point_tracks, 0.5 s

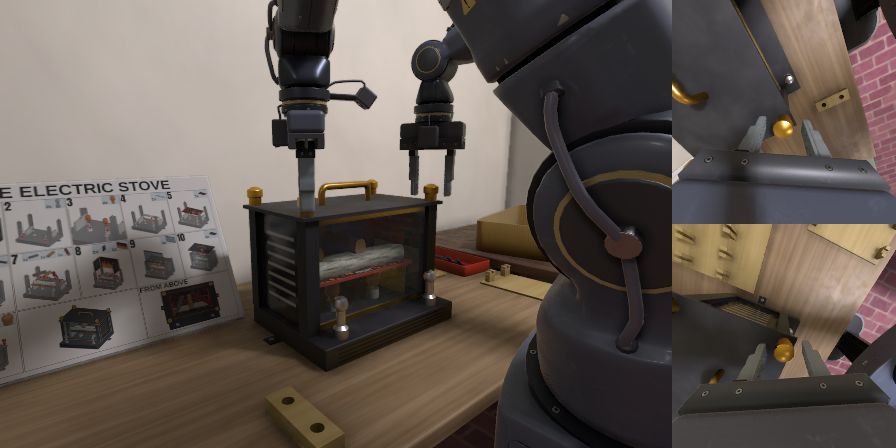R 178 -65 737, 1 98 18, 91 7 -42, 50. L -42 -33 564, 1 98 18, 10 18 -98, 50. Base. Camera 311, -1 -98 -18
0: (431.9, 122.5, 0.716)
1: (411.3, 187.7, 0.752)
2: (449.0, 188.7, 0.722)
10: (303.8, 113.8, 0.543)
11: (306.2, 203.1, 0.530)
12: (304.9, 197.1, 0.599)
base: (0.000, 0.000, 0.000)

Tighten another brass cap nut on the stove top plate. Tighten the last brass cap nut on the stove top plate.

0: (435.6, 98.8, 0.708)
1: (414.4, 165.9, 0.743)
2: (452.8, 166.0, 0.715)
10: (303.0, 86.3, 0.535)
11: (305.7, 176.3, 0.522)
12: (304.0, 173.4, 0.591)
